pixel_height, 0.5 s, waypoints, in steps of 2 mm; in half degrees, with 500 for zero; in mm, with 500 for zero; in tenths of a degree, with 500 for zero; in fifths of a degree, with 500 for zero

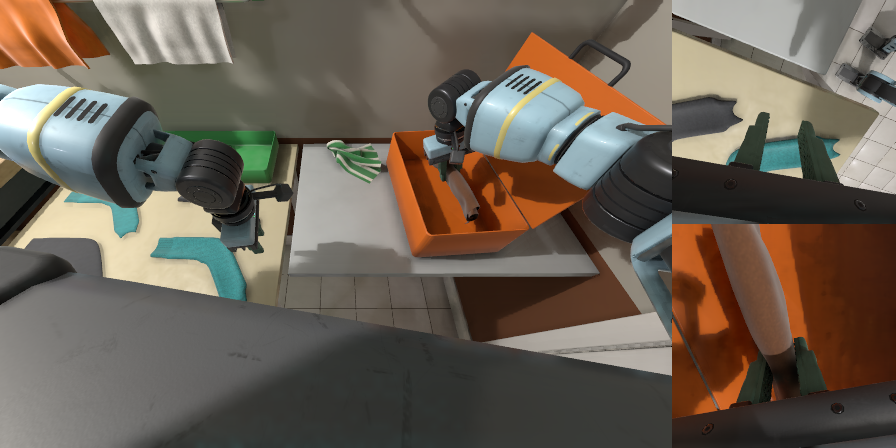R 299 424 429, 35 94 -3, -93 35 -8, 23. L -170 429 233, -1 100 6, 14 6 -99, 31. Base. Head 9 57. Camera 1309, 0 84 54, 100 0 0

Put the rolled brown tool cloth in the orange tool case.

R451183423506497477495 L257240440 E500500
